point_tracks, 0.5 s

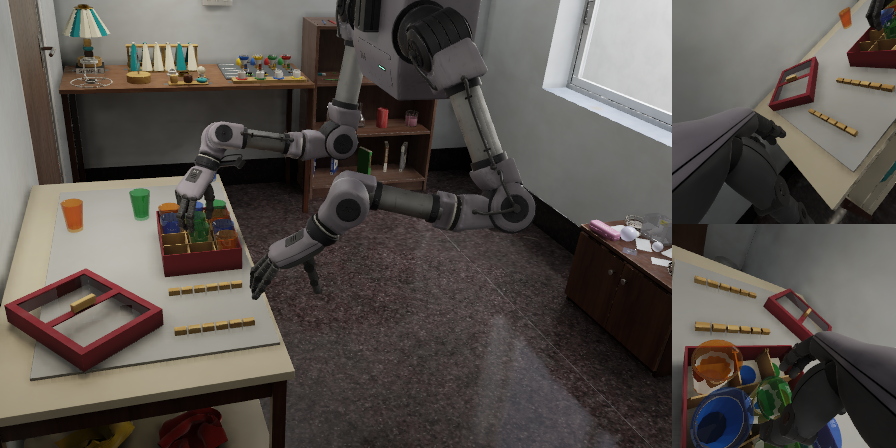R -358 -8 1641, -6 89 45, -46 38 -80, 67, tips 15 5 124, 24 87 126, 5 87 126, -11 41 61, -27 39 54. L -95 124 1228, -6 89 45, 100 4 5, 96, tips 15 12 123, 26 -105 124, 5 -106 125, -16 -106 122, -40 -102 103. Base. Camera 862, 6 -89 -45
0: (196.1, 177.4, 1.586)
1: (208.2, 213.7, 1.676)
2: (187.0, 226.2, 1.606)
3: (0.015, 0.005, 0.124)
4: (0.024, 0.087, 0.126)
5: (0.005, 0.087, 0.126)
6: (-0.011, 0.041, 0.061)
7: (-0.027, 0.039, 0.054)
10: (288.2, 232.2, 1.174)
11: (316.1, 287.7, 1.231)
12: (256.7, 285.4, 1.225)
13: (0.015, 0.012, 0.123)
14: (0.026, -0.105, 0.124)
15: (0.005, -0.106, 0.125)
16: (-0.016, -0.106, 0.122)
17: (-0.040, -0.102, 0.103)
base: (0.000, 0.000, 0.000)

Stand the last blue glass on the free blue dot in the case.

0: (197.4, 150.4, 1.649)
1: (211.0, 187.4, 1.736)
2: (186.7, 197.0, 1.672)
4: (0.024, 0.088, 0.125)
5: (0.005, 0.088, 0.126)
6: (-0.011, 0.040, 0.066)
7: (-0.027, 0.038, 0.060)
10: (288.1, 232.3, 1.175)
11: (316.0, 287.7, 1.232)
12: (256.5, 285.4, 1.226)
